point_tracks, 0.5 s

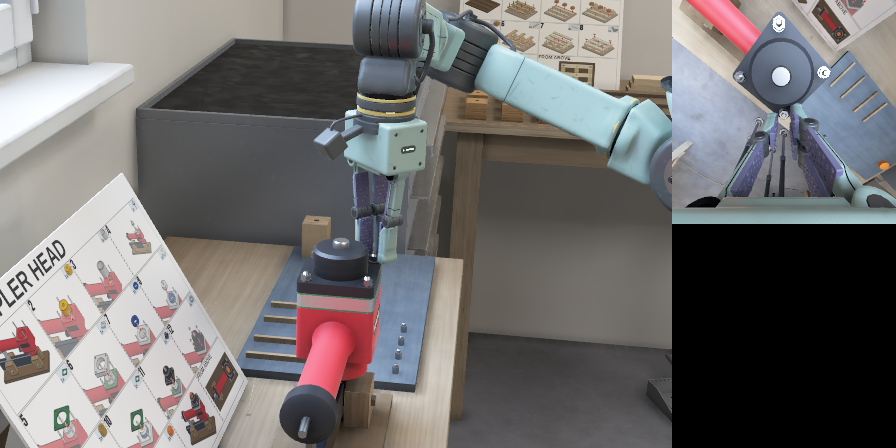R 50 22 1186, -3 94 34, -55 -30 78, 15. Base. Camera 628, 3 -94 -34
0: (383.7, 139.5, 1.146)
1: (388.4, 247.7, 1.173)
2: (370.4, 238.1, 1.200)
base: (0.000, 0.000, 0.000)

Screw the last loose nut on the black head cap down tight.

0: (384.9, 141.0, 1.142)
1: (381.9, 249.0, 1.170)
2: (378.6, 240.0, 1.196)
